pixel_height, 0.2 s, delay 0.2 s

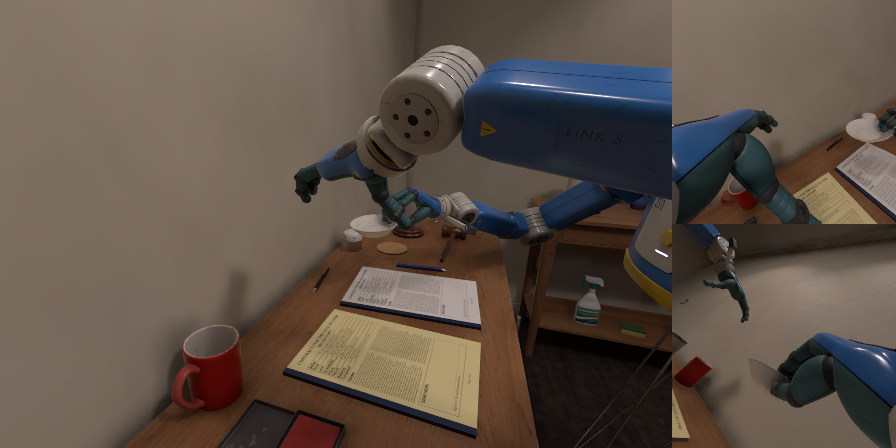R 127 227 749, -80 47 -37, -43 -88 -19, 2, tips 15 39 123, 21 54 125, 4 56 124. L 27 125 468, 13 84 52, 85 17 -50, 96, tips 15 29 113, 21 -123 114, 4 -123 115. Base. Camera 406, 0 30 95, 100 0 0

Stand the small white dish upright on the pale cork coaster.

R399213170502524488498t500514495i499490496m500496498 L354209280500500500500t500500500i500500500m500500501
